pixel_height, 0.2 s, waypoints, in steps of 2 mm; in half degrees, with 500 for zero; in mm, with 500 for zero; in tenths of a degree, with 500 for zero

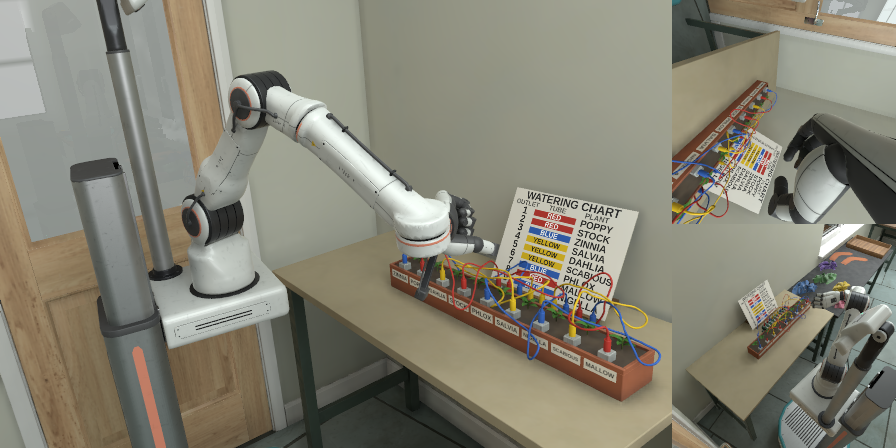R 255 442 1072, 82 42 38, -42 0 91, 16, tips 24 40 155, 24 93 157, 9 62 105, -14 57 94, -30 55 84. Base. Camera 1558, -3 33 94, 100 10 0

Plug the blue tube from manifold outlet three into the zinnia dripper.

done
